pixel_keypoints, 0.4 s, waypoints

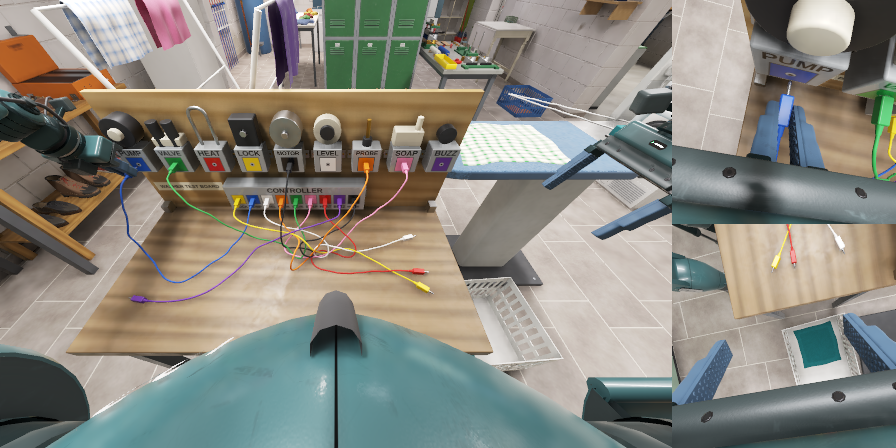R 403 -33 376, -43 61 66, -1 -74 68, 110. L -520 -131 556, 0 19 98, 100 0 0, 12. Base. Head 0 49. Camera 541, 0 -66 -75

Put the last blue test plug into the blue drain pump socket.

R840379501 L240378516298416512290417513 B500500500
